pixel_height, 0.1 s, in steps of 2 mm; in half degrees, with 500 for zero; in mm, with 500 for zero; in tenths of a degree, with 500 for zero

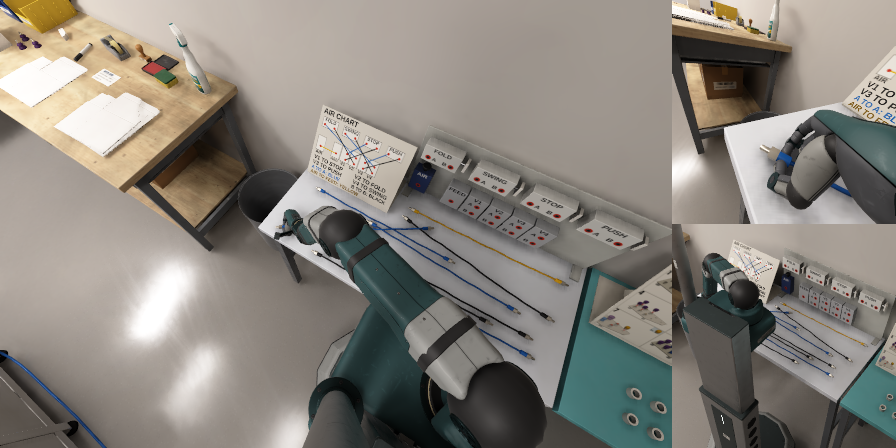R -199 999 476, -44 90 -4, -9 0 100, 2, tips 19 34 106, 19 58 107, 7 45 62. Base. Camera 1846, 0 90 44, 100 0 0

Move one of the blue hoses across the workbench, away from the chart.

R283227423500500500498t500504498i500497499m500500500 B500500500
